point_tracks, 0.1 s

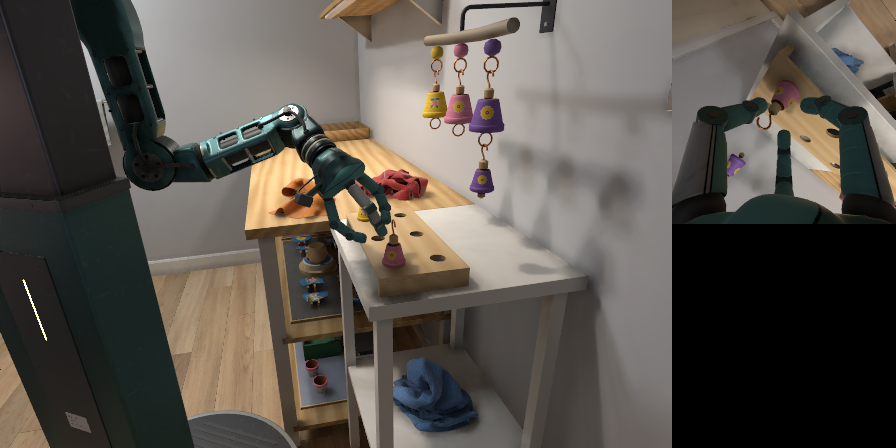R 70 5 734, 58 79 18, -20 -8 98, 46, tips 0 -31 153, 27 16 152, -27 16 153. Base. Camera 386, -6 -93 -36
0: (334.9, 171.8, 0.712)
1: (379.1, 227.5, 0.701)
2: (368.5, 224.5, 0.766)
3: (0.000, -0.031, 0.153)
4: (0.027, 0.016, 0.152)
5: (-0.027, 0.016, 0.153)
base: (0.000, 0.000, 0.000)

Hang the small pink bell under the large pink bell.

0: (342.7, 185.8, 0.718)
1: (386.7, 241.1, 0.708)
2: (375.8, 237.1, 0.770)
3: (0.000, -0.029, 0.152)
4: (0.025, 0.015, 0.152)
5: (-0.025, 0.015, 0.152)
